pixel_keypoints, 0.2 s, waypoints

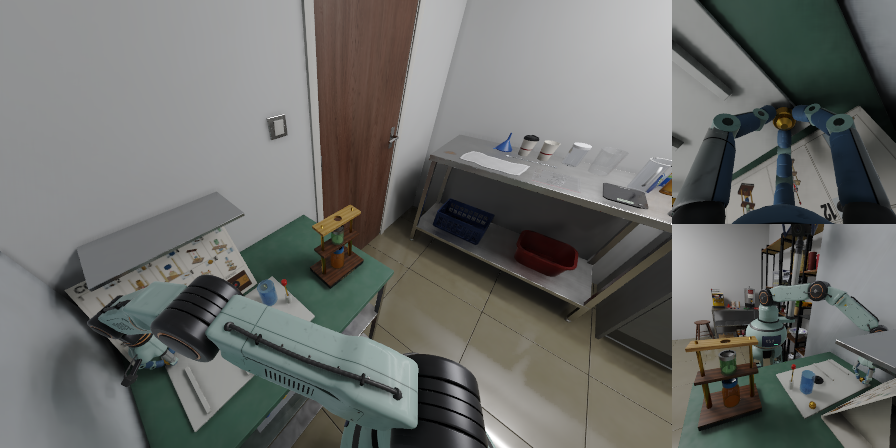R -512 410 687, -1 77 64, -92 -26 30, 24, tips 0 -19 148, 17 10 147, -18 11 148. Base. Camera 781, 0 -77 -64

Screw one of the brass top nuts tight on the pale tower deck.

R312673500335701504330696497t500511495i491495495m512492494
